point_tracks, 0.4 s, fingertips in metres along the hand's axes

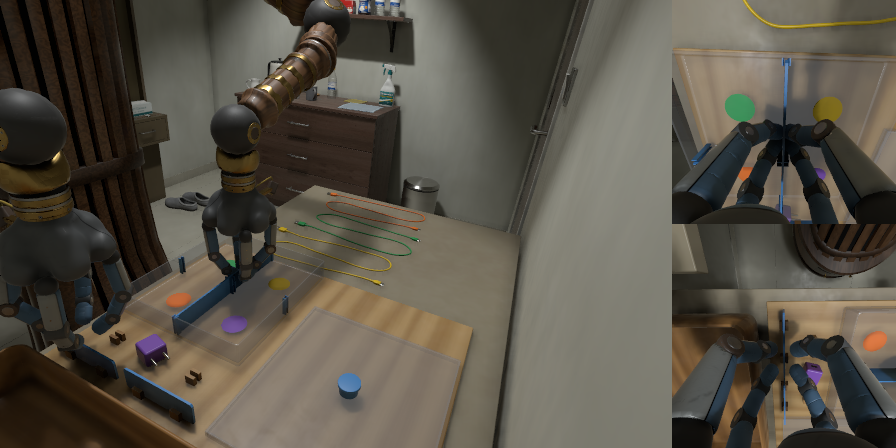R -366 146 557, -7 89 44, 95 -8 31, 31, tips 0 -26 177, 25 0 177, 0 25 177, -25 0 177. L -185 94 779, -6 90 44, 93 -10 34, 3, tips 0 11 177, 11 -1 177, 1 -11 177, -10 0 177. Base. Camera 483, 7 -89 -45
0: (57.1, 252.7, 0.504)
1: (56.9, 328.3, 0.549)
2: (98.1, 322.5, 0.564)
3 thumb: (0.000, -0.026, 0.177)
4 index: (0.025, 0.000, 0.177)
5 middle: (0.000, 0.025, 0.177)
6 ring: (-0.025, 0.000, 0.177)
10: (239.3, 216.0, 0.726)
11: (247.6, 269.6, 0.783)
12: (236.1, 271.3, 0.775)
13 thumb: (0.000, 0.011, 0.177)
14 index: (0.011, -0.001, 0.177)
15 middle: (0.001, -0.011, 0.177)
16 ring: (-0.010, 0.000, 0.177)
base: (0.000, 0.000, 0.000)

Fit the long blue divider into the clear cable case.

0: (64.3, 278.9, 0.520)
1: (65.4, 349.7, 0.566)
2: (102.4, 343.7, 0.581)
3 thumb: (0.000, -0.026, 0.179)
4 index: (0.025, 0.000, 0.178)
5 middle: (0.000, 0.025, 0.178)
6 ring: (-0.025, 0.000, 0.178)
10: (239.2, 217.5, 0.727)
11: (248.4, 270.8, 0.784)
12: (235.3, 272.6, 0.775)
13 thumb: (0.000, 0.013, 0.177)
14 index: (0.012, -0.001, 0.177)
15 middle: (0.001, -0.012, 0.178)
16 ring: (-0.011, 0.000, 0.177)
